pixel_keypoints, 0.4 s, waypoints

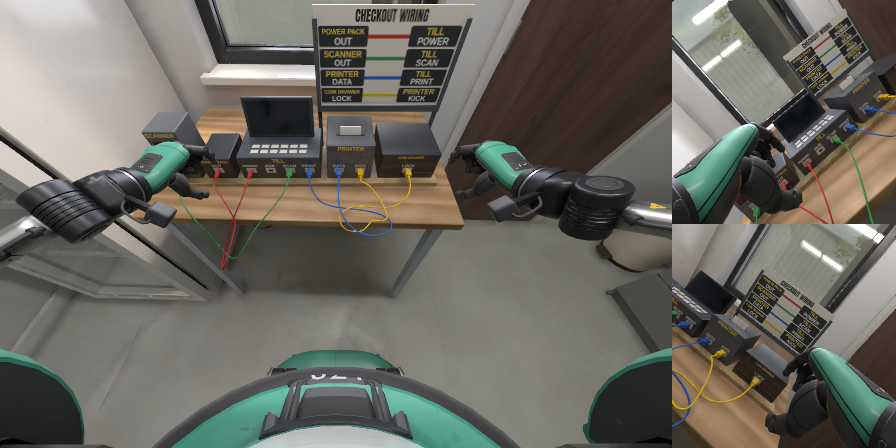R 258 -101 476, -15 9 98, -17 -98 7, 40, tips 15 9 124, 15 84 125, 6 44 74, -10 40 66, -22 39 60. L -271 -101 474, 13 7 99, -20 98 -4, 39, tips 15 -9 125, 15 -84 125, 6 -43 74, -10 -41 66, -21 -39 59. Base. Head 0 49. Camera 1306, 0 -58 -82

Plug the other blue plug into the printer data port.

R674397495625446499619410495t500501500i500500500m500499499r500500500l500500499 L317396494367446496372410495t500499500i500500500m500500499r500500500l500500499 B500500500 E499500
